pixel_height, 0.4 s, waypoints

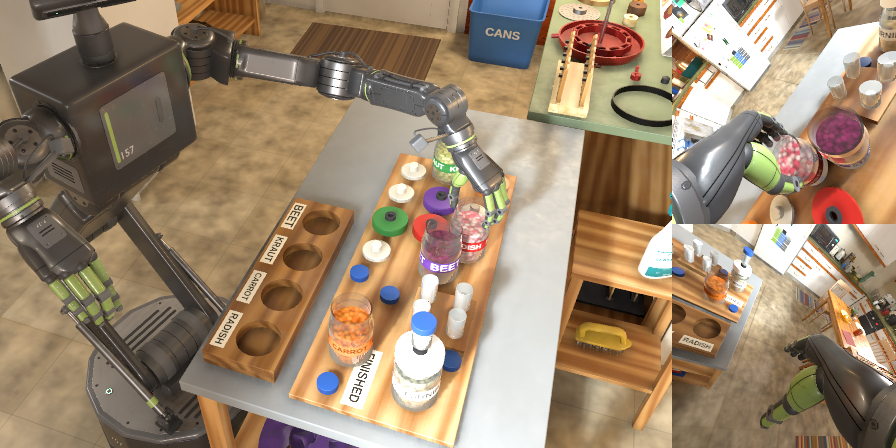R -367 710 632, 0 100 0, 83 0 -56, 96, tips 15 -12 123, 21 106 124, 4 106 125, -13 107 122, -28 104 102. L 269 865 973, 0 100 0, -71 0 70, 66, tips 16 -4 124, 21 -85 126, 4 -86 126, -12 -81 122, -27 -85 110. Base. Camera 991, 0 68 74, 100 0 0

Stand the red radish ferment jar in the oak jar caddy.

R084289281500500500500 L471208134500500500482t504447485i499526496m501515497r500505499l500500500 B500500500
